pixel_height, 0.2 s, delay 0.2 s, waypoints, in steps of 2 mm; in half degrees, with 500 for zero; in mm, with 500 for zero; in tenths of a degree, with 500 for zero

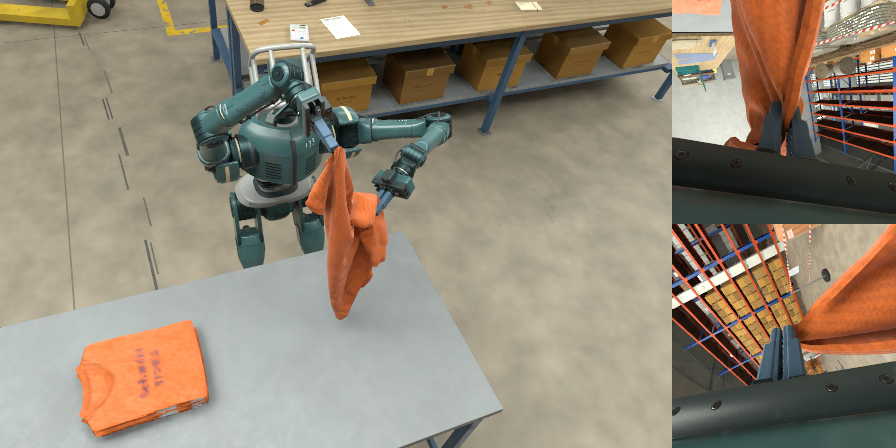R 61 769 873, 52 22 -83, 5 95 29, 2. L 206 1080 972, -54 28 -80, 69 -40 -60, 7. Base. Camera 2407, 7 76 64, 100 -9 0

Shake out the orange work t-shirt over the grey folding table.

R331144819500500500499 L374209664500500500539 B500500500
